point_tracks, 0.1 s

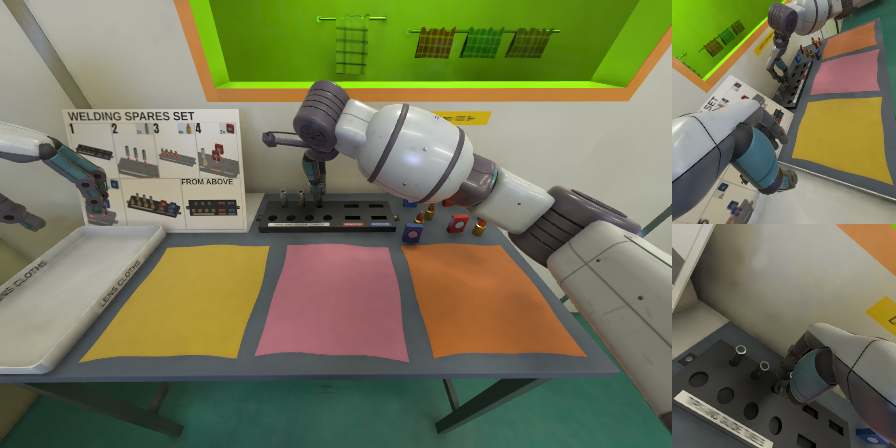R -53 -90 617, 0 76 65, -7 -65 76, 6, tips 22 45 153, 30 69 154, 6 73 155. L -446 -22 366, 0 77 64, -75 42 -51, 50, tips 21 -23 153, 30 -93 155, 5 -93 154. Base. Head 0 40. Camera 400, 0 -76 -64
0: (313.3, 147.7, 0.539)
1: (315.9, 192.9, 0.607)
2: (315.9, 187.9, 0.627)
3: (0.022, 0.045, 0.153)
4: (0.030, 0.069, 0.154)
5: (0.006, 0.073, 0.155)
10: (-11.4, 134.3, 0.289)
11: (30.8, 218.2, 0.348)
12: (89.5, 201.4, 0.383)
13: (0.021, -0.023, 0.153)
14: (0.030, -0.093, 0.155)
15: (0.005, -0.093, 0.154)
base: (0.000, 0.000, 0.000)
head: (0.002, 0.700)

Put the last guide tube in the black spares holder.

0: (313.8, 148.6, 0.540)
1: (316.3, 193.1, 0.610)
2: (316.3, 189.2, 0.626)
3: (0.022, 0.057, 0.149)
4: (0.029, 0.066, 0.153)
5: (0.007, 0.064, 0.151)
10: (-11.4, 134.2, 0.289)
11: (30.7, 218.1, 0.348)
12: (89.5, 201.3, 0.383)
